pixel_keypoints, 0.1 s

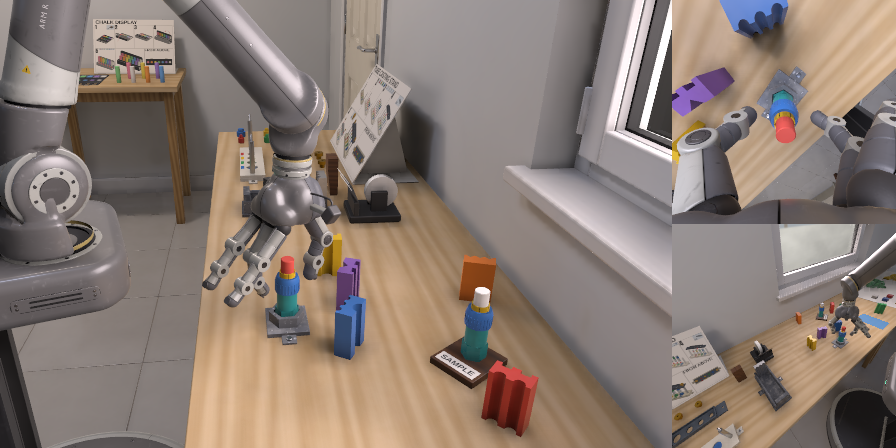R -80 85 933, -7 92 37, -74 20 -64, 74, tips 0 -50 176, 30 124 158, 0 48 178, -30 124 157. Base. Camera 557, 2 -91 -41

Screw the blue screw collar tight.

R454466496474558498426580494t500499500i500502498m500501500r500500500 B500500500
